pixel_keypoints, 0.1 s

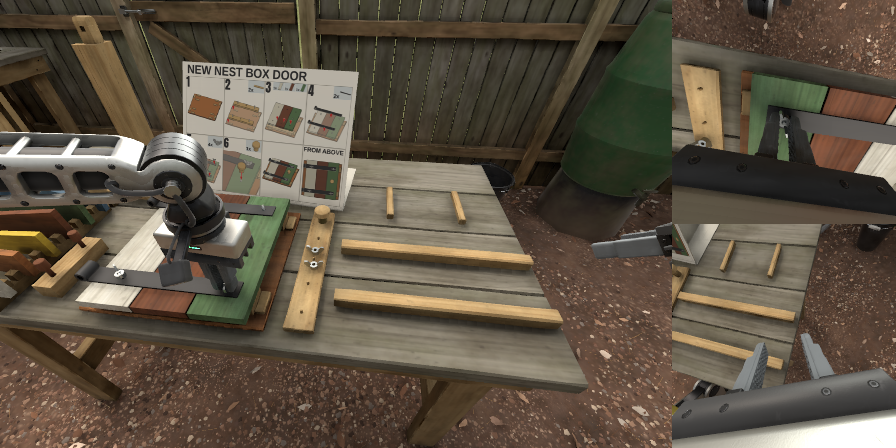R 376 28 382, -20 19 96, 95 -20 23, 44. L -177 91 458, -1 73 69, -99 -12 12, 13. Base. Head 12 42. Camera 437, 0 -74 -67

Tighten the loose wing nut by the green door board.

R894507499 L365503500383582499394587498 B500500500
